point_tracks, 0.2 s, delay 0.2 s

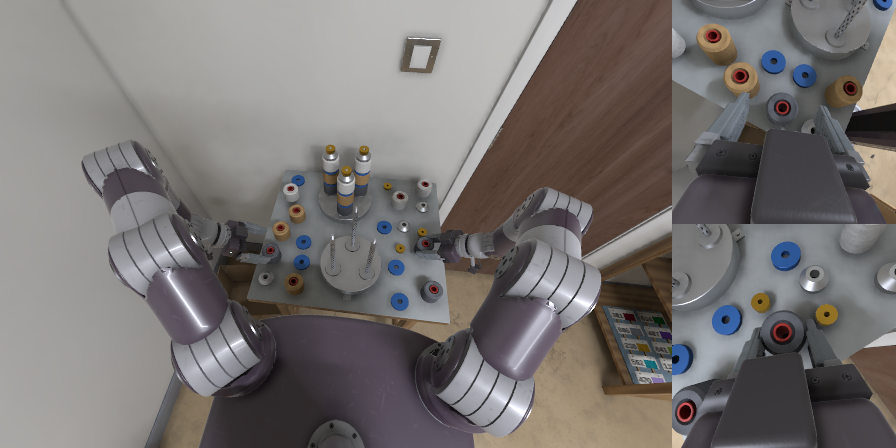R 294 75 905, -61 8 79, 52 -71 47, 58. L -226 66 847, 68 24 69, 23 82 -52, 94. Base. Camera 838, 0 -54 -84
0: (458.8, 245.0, 0.810)
1: (419.4, 254.7, 0.886)
2: (428.0, 237.0, 0.923)
10: (224.9, 236.0, 0.765)
11: (263.9, 260.6, 0.818)
12: (260.5, 228.9, 0.877)
base: (0.000, 0.000, 0.000)

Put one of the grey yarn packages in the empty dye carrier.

0: (461.2, 233.6, 0.759)
1: (419.6, 244.7, 0.836)
2: (427.6, 227.5, 0.870)
10: (224.9, 236.0, 0.765)
11: (263.8, 260.6, 0.818)
12: (260.4, 228.9, 0.877)
